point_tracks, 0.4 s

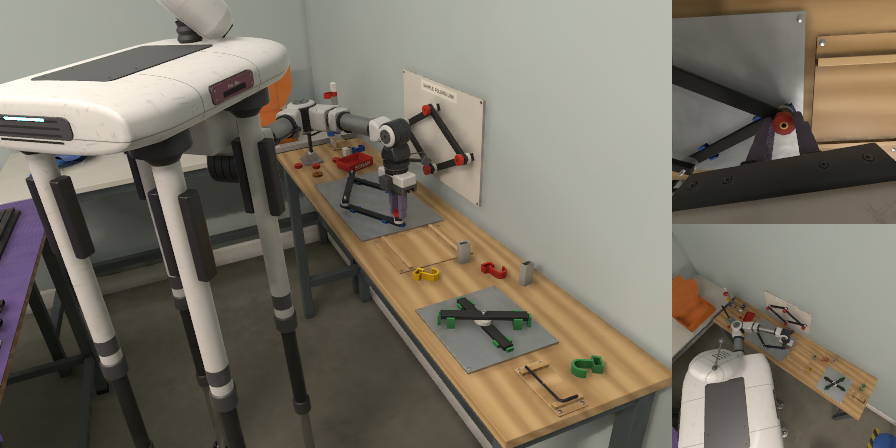R 171 -35 1481, 9 88 46, 50 36 -79, 28. Base. Camera 723, -9 -88 -47
0: (395.6, 169.8, 1.426)
1: (392.4, 207.5, 1.500)
2: (402.6, 213.4, 1.463)
base: (0.000, 0.000, 0.000)

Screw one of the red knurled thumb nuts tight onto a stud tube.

0: (395.6, 169.7, 1.427)
1: (398.4, 208.9, 1.489)
2: (396.2, 212.0, 1.473)
